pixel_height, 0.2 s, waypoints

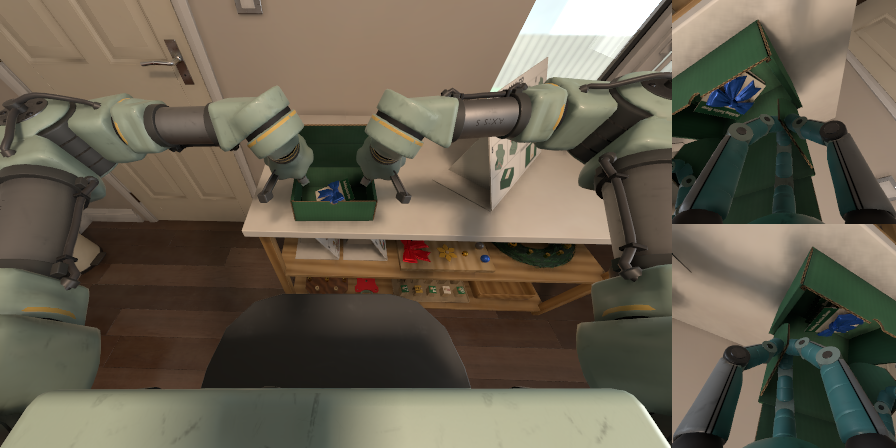R 89 346 433, 1 80 59, -100 -3 5, 0, tips 0 -8 146, 6 4 146, -5 5 146. L -93 344 433, -1 80 59, -100 3 -4, 0, tips 0 10 146, 5 -4 145, -6 -3 146. Base. Head 0 52. Camera 487, 0 79 62, 100 0 0

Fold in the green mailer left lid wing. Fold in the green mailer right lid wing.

R374171140501491495521t500522486i477486480m523484480 L294171140501509505520t500479488i477515481m524514480 B500500500 E500500
